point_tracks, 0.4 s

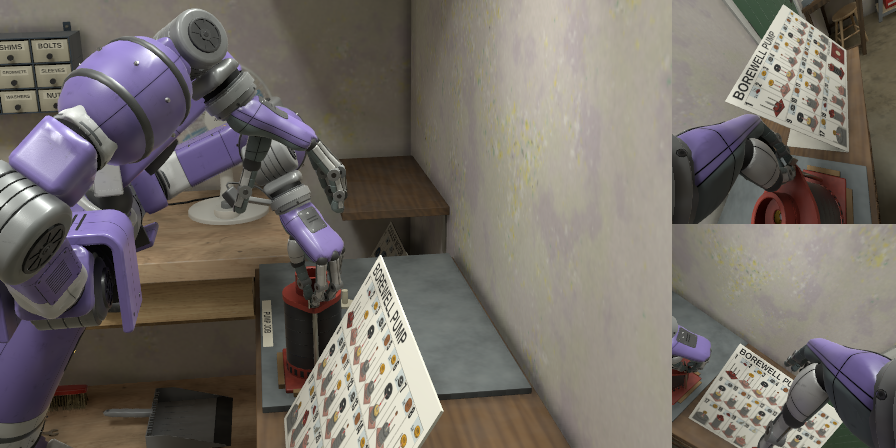R -59 -28 1037, 3 94 33, 99 -6 9, 96, tips 15 -12 123, 21 106 124, 4 106 125, -13 107 122. L -34 109 1302, 1 88 47, -72 -32 61, 2, tips 19 -40 123, 24 -58 125, 6 -56 124, -10 -42 57. Base. Camera 707, -3 -94 -33
0: (282.5, 104.3, 0.998)
1: (239.9, 203.0, 1.032)
2: (333.6, 197.7, 1.043)
3: (0.015, -0.012, 0.123)
4: (0.021, 0.106, 0.124)
5: (0.004, 0.106, 0.125)
6: (-0.013, 0.107, 0.122)
10: (311.3, 224.9, 1.246)
11: (308.1, 290.4, 1.309)
12: (318.2, 295.7, 1.295)
13: (0.019, -0.040, 0.123)
14: (0.024, -0.058, 0.125)
15: (0.006, -0.056, 0.124)
16: (-0.010, -0.042, 0.057)
base: (0.000, 0.000, 0.000)

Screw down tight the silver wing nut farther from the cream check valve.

0: (282.8, 104.3, 0.997)
1: (240.2, 203.0, 1.032)
2: (333.9, 197.8, 1.042)
10: (310.8, 225.9, 1.247)
11: (313.2, 290.9, 1.311)
12: (312.5, 297.8, 1.293)
13: (0.013, -0.053, 0.118)
14: (0.021, -0.045, 0.121)
15: (0.006, -0.050, 0.121)
16: (-0.010, -0.042, 0.056)
